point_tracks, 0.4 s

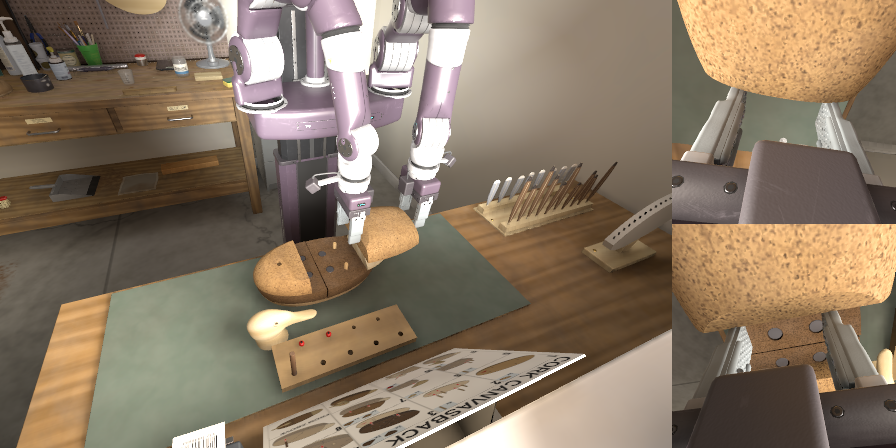R 30 11 740, -5 76 65, 35 63 -70, 61. L 193 -26 786, -2 74 67, -35 -63 69, 60. Base. Camera 644, 4 -76 -65
0: (351.8, 186.1, 0.661)
1: (341.4, 217.4, 0.768)
2: (354.2, 238.7, 0.712)
10: (420.0, 172.9, 0.706)
11: (402.6, 203.7, 0.814)
12: (418.9, 222.7, 0.759)
base: (0.000, 0.000, 0.000)

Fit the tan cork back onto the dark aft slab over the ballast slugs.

0: (320.9, 186.3, 0.631)
1: (315.1, 218.9, 0.738)
2: (326.2, 241.1, 0.682)
10: (389.3, 171.9, 0.677)
11: (374.6, 204.7, 0.783)
12: (389.5, 224.2, 0.728)
